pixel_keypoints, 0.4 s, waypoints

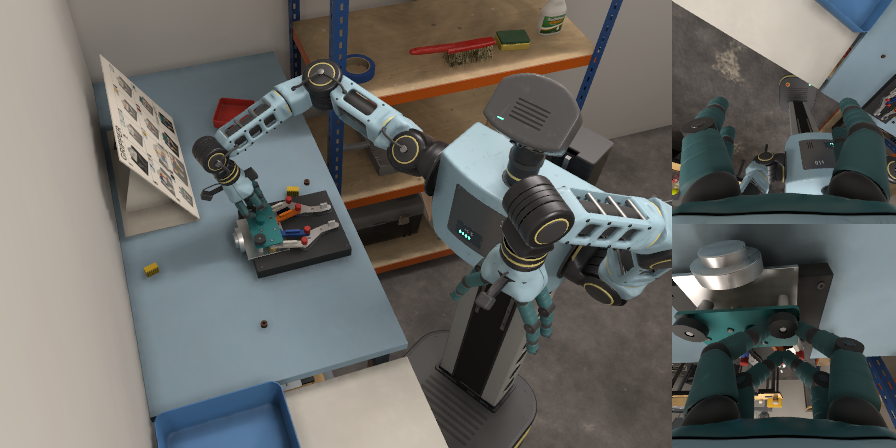R -197 -45 1720, 39 51 77, -26 -74 62, 21, tips 18 -20 129, 19 17 131, -19 3 131, -19 -6 130. L 241 128 1006, -2 65 76, -74 -52 42, 112, tips 19 66 131, 19 -66 131, -19 -66 131, -19 66 131. Base. Camera 1375, 2 -65 -76

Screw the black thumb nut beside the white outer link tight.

R395427502418480499419468494t500526487i500459471m500461465r500538468 L680555500625592500700669500 B500500500
